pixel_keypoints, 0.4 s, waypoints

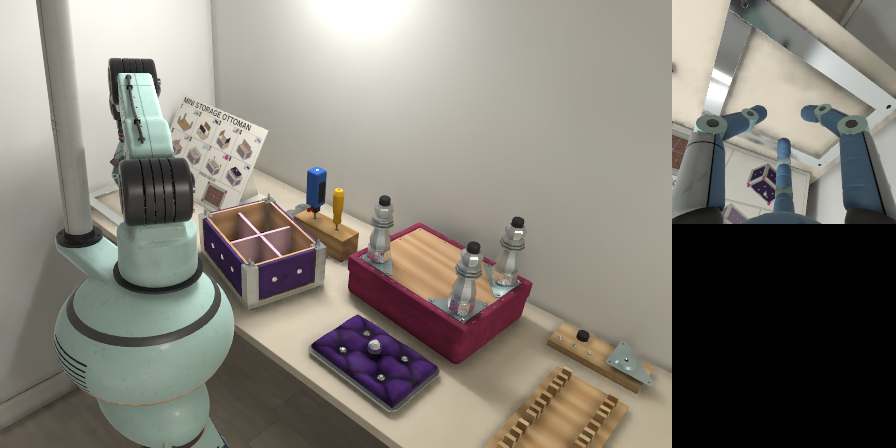R -603 -116 1719, -5 85 52, -74 -38 55, 45, tips 0 -31 147, 26 15 147, -26 15 147. Base. Camera 903, 6 -86 -51

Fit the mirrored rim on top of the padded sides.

R302411522320477507293450534t500457500i538522500m462522500
